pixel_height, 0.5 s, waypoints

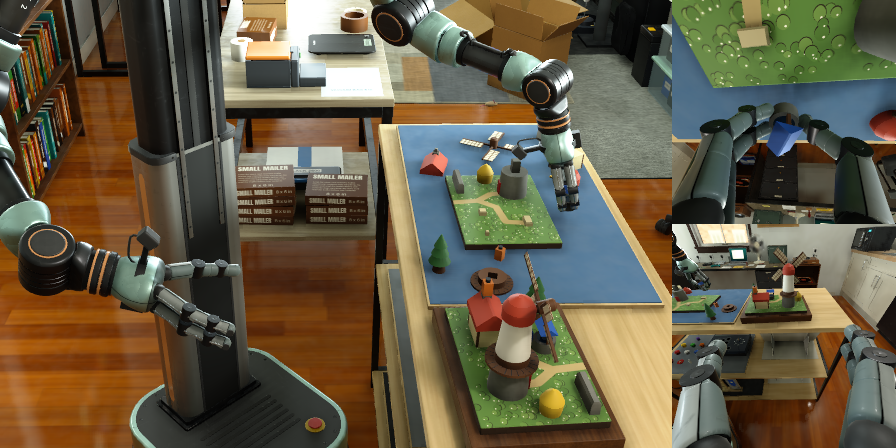R -145 672 872, 96 29 2, 4 -3 -100, 126, tips 0 -75 146, 12 74 147, -12 74 147. L 442 796 1354, 27 96 -8, 11 5 99, 26, tips 0 24 145, 12 -19 147, -12 -20 147. Base. Camera 862, 0 53 85, 100 0 0

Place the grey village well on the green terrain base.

R225299190500500500500 L549205073502541492485t500491497i500508498m500509497 B500500500
